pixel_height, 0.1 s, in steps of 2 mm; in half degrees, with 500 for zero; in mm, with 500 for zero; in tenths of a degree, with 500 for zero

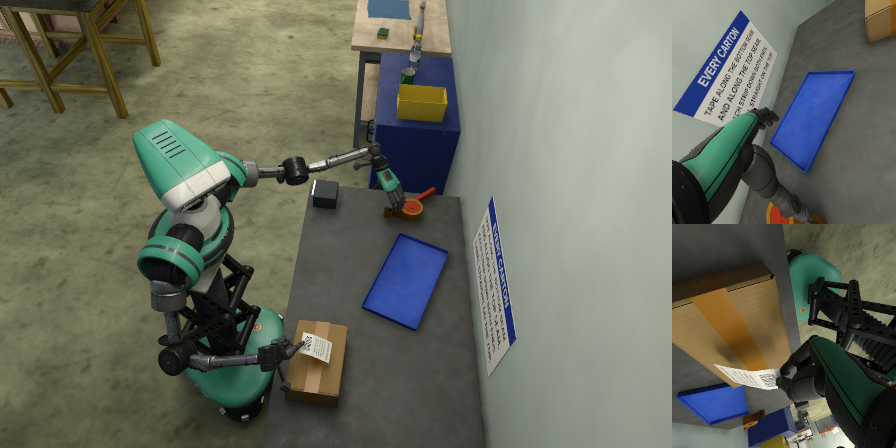R -74 1475 721, 70 35 62, -54 83 15, 0, tips 15 43 123, 17 51 125, 6 45 63, -10 43 56, -22 42 51. L 249 1412 1344, 7 100 2, -53 2 85, 96, tips 15 27 114, 21 -121 114, 4 -121 116, -13 -122 112, -28 -117 92. Base. Camera 2457, 2 76 65, 100 -3 0

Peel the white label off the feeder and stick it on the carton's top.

R300343491500500500500t511537477i509462473m500500500r500500500l501500500 L385199523t532478506i502493496m500494500r500499499l500499499 B500500500
